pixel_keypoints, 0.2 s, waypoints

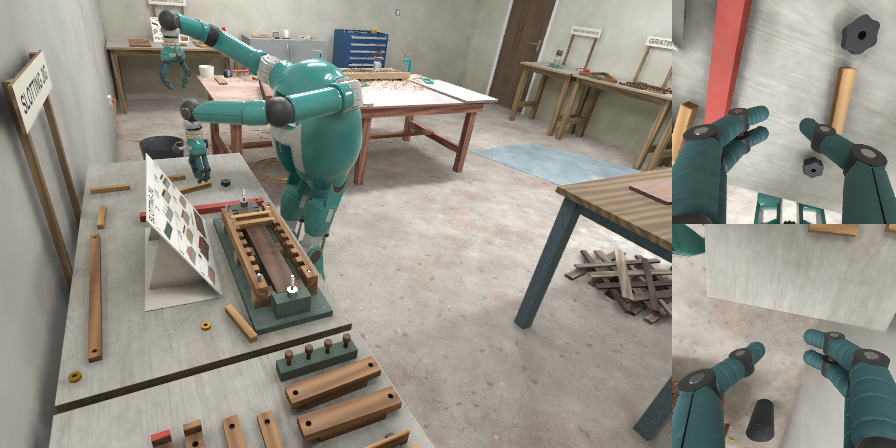R -647 -565 1645, -7 86 50, -78 27 -57, 38, tips 0 -28 145, 12 27 147, -12 27 147. L -489 -170 1453, -5 87 49, -65 -40 64, 30, tips 0 24 145, 12 -23 146, -12 -23 146. Base. Camera 721, 8 -86 -51

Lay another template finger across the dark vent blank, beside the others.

R337244500t500500500i500500500m500500500 L356380530357423530364430527t500499500i500500500m500500500 B500500500
